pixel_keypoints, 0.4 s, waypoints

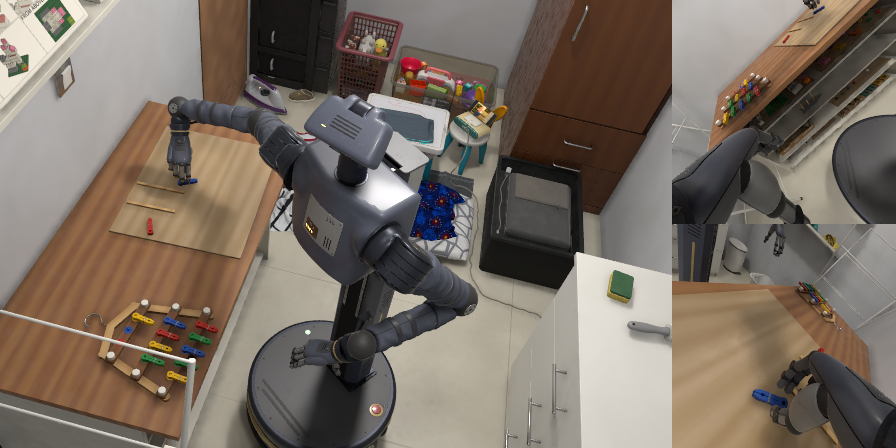R -496 -164 2184, -12 66 74, 12 75 -65, 24, tips 15 27 125, 21 66 125, 4 66 125, -12 48 116, -21 39 60. L -51 380 1787, -11 66 75, 93 33 -15, 96, tips 15 12 123, 21 -106 124, 4 -106 125, -13 -107 122, -28 -104 102. Base. Camera 1622, 11 -66 -74

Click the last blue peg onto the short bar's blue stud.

R350387502351420501352434502t499500500i500500500m500500500r500501501l500500500 L485672500 B500500500
